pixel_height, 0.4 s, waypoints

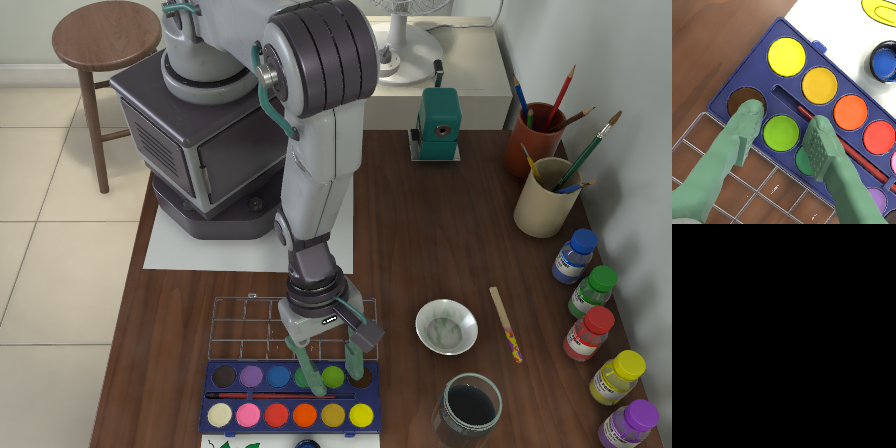R 9 701 298, 16 92 -35, -90 0 -43, 33. Camera 728, 1 80 60, 100 -1 0

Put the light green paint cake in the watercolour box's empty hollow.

R334368039500500500499
